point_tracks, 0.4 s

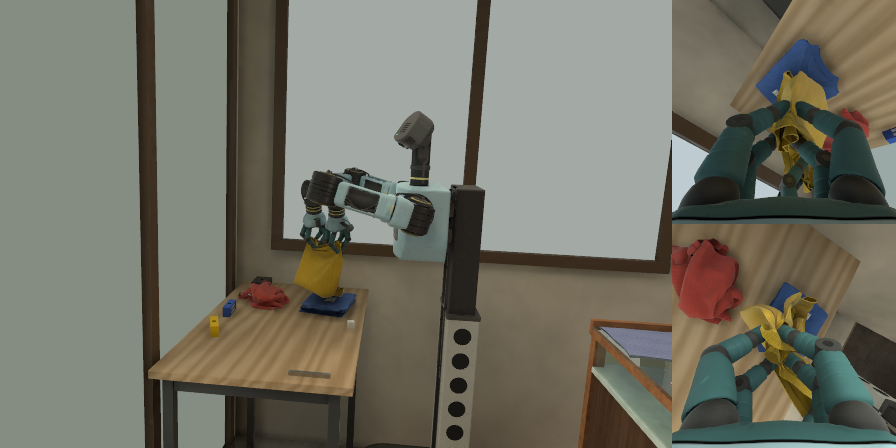R -76 72 1976, 3 88 47, 94 -19 28, 1, tips 19 -19 129, 19 -2 129, -19 6 132, -19 -10 132. L 9 86 1908, 4 89 46, -83 29 -48, 0, tips 18 17 129, 19 1 130, -19 -4 131, -19 7 132. Base. Camera 1450, 4 -99 -16
0: (313.3, 213.7, 1.920)
1: (312.4, 242.4, 1.973)
2: (317.7, 241.3, 1.979)
3: (0.019, -0.019, 0.129)
4: (0.019, -0.002, 0.129)
5: (-0.019, 0.006, 0.132)
6: (-0.019, -0.010, 0.132)
10: (336.2, 217.3, 1.853)
11: (335.2, 247.2, 1.903)
12: (339.7, 245.5, 1.913)
13: (0.018, 0.017, 0.129)
14: (0.019, 0.001, 0.130)
15: (-0.019, -0.004, 0.131)
16: (-0.019, 0.007, 0.132)
base: (0.000, 0.000, 0.000)

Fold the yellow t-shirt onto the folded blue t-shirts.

0: (314.0, 214.8, 1.931)
1: (314.0, 242.6, 1.988)
2: (318.5, 240.9, 1.997)
3: (0.018, 0.002, 0.119)
4: (0.019, -0.032, 0.104)
5: (-0.019, -0.031, 0.103)
6: (-0.019, 0.029, 0.104)
10: (341.4, 217.4, 1.890)
11: (341.2, 246.0, 1.946)
12: (344.7, 243.6, 1.958)
13: (0.019, -0.006, 0.119)
14: (0.019, 0.032, 0.103)
15: (-0.019, 0.032, 0.103)
16: (-0.019, -0.030, 0.103)
